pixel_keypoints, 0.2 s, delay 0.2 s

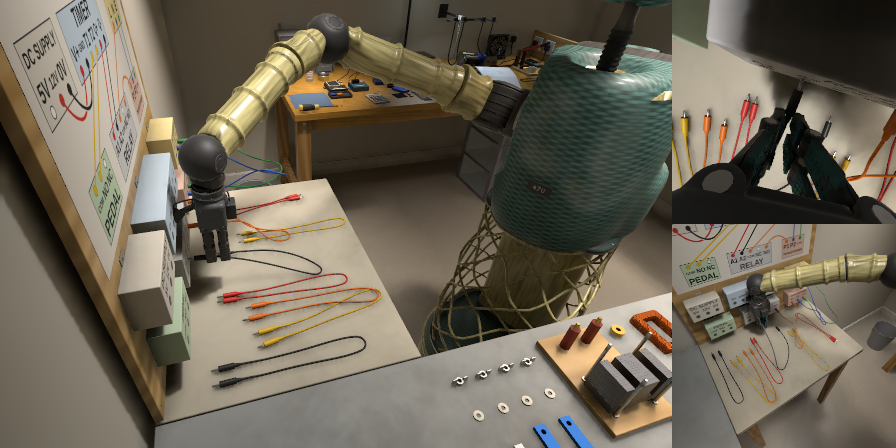R -262 61 873, -6 80 60, -28 -59 76, 10. Base. Camera 676, 3 -80 -61

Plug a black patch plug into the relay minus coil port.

R374473498380545502379534496 B500500500
